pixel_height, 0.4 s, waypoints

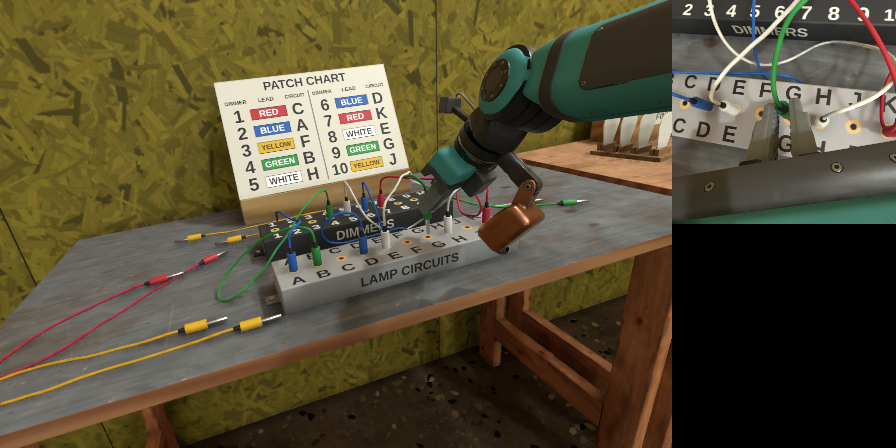R 132 205 571, -39 76 53, 80 -1 60, 12. Camera 312, -4 36 93, 99 11 0

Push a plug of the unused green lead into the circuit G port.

R429205103499500500488
